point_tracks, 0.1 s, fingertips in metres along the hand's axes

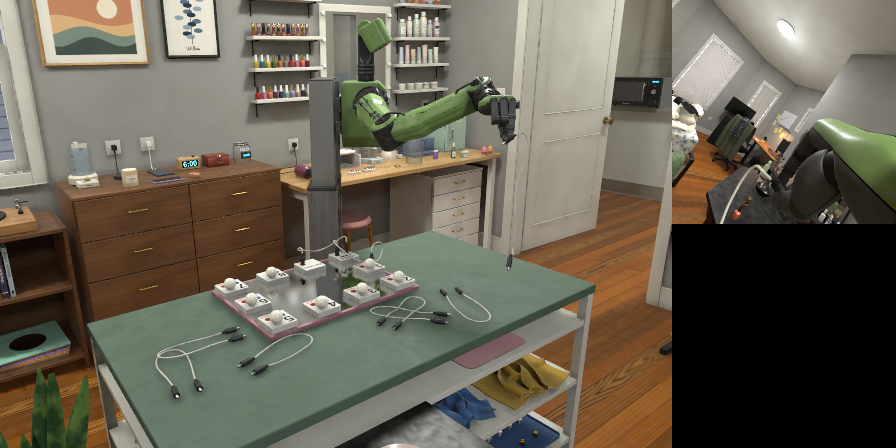R 395 -201 1225, -1 92 -39, -4 -39 -92, 0, tips 13 37 124, 16 59 125, 7 44 65, -10 42 58. Base. Camera 1415, -2 -96 -29
0: (501.1, 92.0, 1.271)
1: (506.0, 137.6, 1.234)
2: (508.2, 132.8, 1.216)
3 thumb: (0.013, 0.037, 0.124)
4 index: (0.016, 0.059, 0.125)
5 middle: (0.007, 0.044, 0.065)
6 ring: (-0.010, 0.042, 0.058)
base: (0.000, 0.000, 0.000)

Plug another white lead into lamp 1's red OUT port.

0: (500.6, 91.4, 1.271)
1: (505.6, 137.0, 1.234)
2: (507.9, 132.3, 1.216)
3 thumb: (0.014, 0.042, 0.122)
4 index: (0.017, 0.053, 0.123)
5 middle: (0.007, 0.044, 0.066)
6 ring: (-0.010, 0.043, 0.058)
base: (-0.028, -0.001, 0.103)
